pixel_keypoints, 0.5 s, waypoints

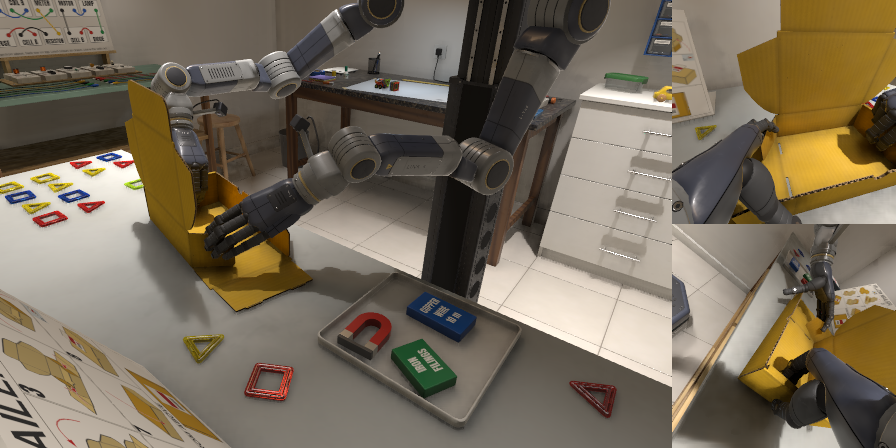R -305 -58 896, -20 90 38, 60 42 -68, 14, tips 15 31 124, 23 60 125, 6 60 124, -11 43 55, -22 41 53. L -157 11 754, -46 50 73, 73 -26 64, 96, tips 15 30 113, 23 -122 113, 4 -128 112, -13 -125 110, -29 -119 90. Base. Camera 1209, 3 -88 -47

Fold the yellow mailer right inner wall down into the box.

R359385511355464507358469517t500508498i500500500m500500500r500499503l501500500 L435461506439498507384530512t500500500i476491488m508535508r500500500l500499499 B500500500
